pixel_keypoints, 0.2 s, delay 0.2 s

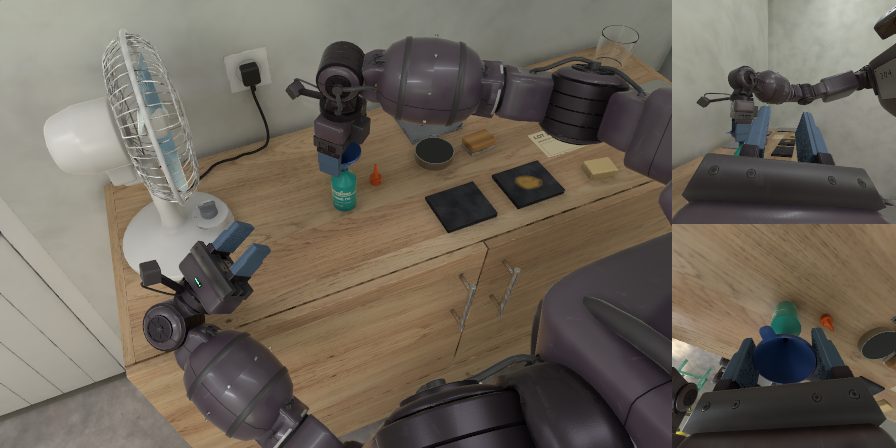R 7 -123 898, -1 62 79, 47 -69 55, 63. L -123 24 710, 67 -71 -22, 59 69 -41, 34. Camera 745, -5 -63 -77

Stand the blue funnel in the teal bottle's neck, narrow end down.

R504315500488425491516368508 L361610500
